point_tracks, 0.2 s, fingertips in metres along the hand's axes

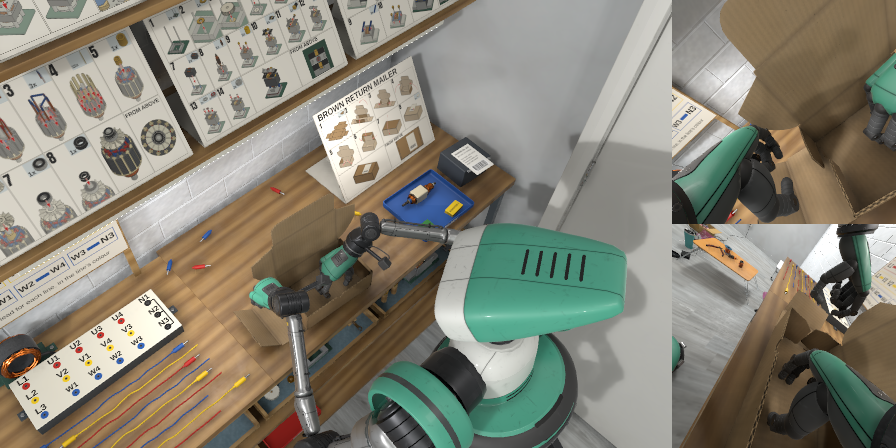R 1 176 1626, -3 60 80, -86 40 -33, 48, tips 14 15 125, 23 78 125, 7 78 125, -10 40 67, -21 39 59. L -159 207 1503, -6 57 82, 59 68 -43, 16, tips 17 -25 106, 17 -69 107, 6 -43 74, -10 -40 66, -21 -39 59. Base. Camera 1410, 1 -61 -79
0: (336.6, 262.8, 1.530)
1: (345.6, 281.3, 1.637)
2: (324.7, 291.9, 1.615)
3 thumb: (0.014, 0.015, 0.125)
4 index: (0.023, 0.078, 0.125)
5 middle: (0.007, 0.078, 0.125)
6 ring: (-0.010, 0.040, 0.067)
7 little: (-0.021, 0.039, 0.059)
10: (271.5, 281.0, 1.405)
11: (276.9, 309.0, 1.496)
12: (269.1, 298.5, 1.511)
13 thumb: (0.017, -0.025, 0.106)
14 index: (0.017, -0.069, 0.107)
15 middle: (0.006, -0.043, 0.074)
16 ring: (-0.010, -0.040, 0.066)
17 little: (-0.021, -0.039, 0.059)
base: (0.000, 0.000, 0.000)

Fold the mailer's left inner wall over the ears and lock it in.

0: (336.5, 263.9, 1.534)
1: (345.4, 282.5, 1.641)
2: (324.8, 292.9, 1.619)
3 thumb: (0.015, 0.015, 0.125)
7 little: (-0.021, 0.039, 0.060)
10: (267.5, 284.3, 1.401)
11: (272.8, 312.1, 1.492)
12: (266.7, 300.4, 1.509)
15 middle: (0.006, -0.044, 0.074)
